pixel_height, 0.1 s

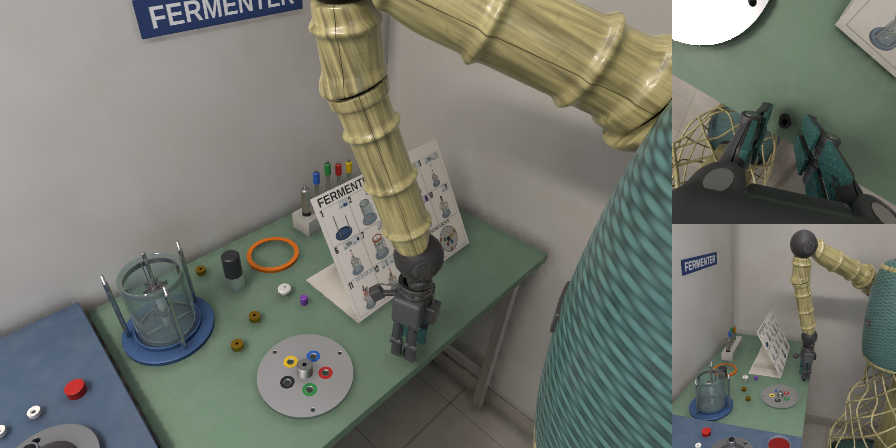R 133 739 592, 0 100 0, 53 0 85, 41. Base. Camera 784, -1 59 80, 100 2 0

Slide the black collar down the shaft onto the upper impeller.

R407347026500500500491 B500500500
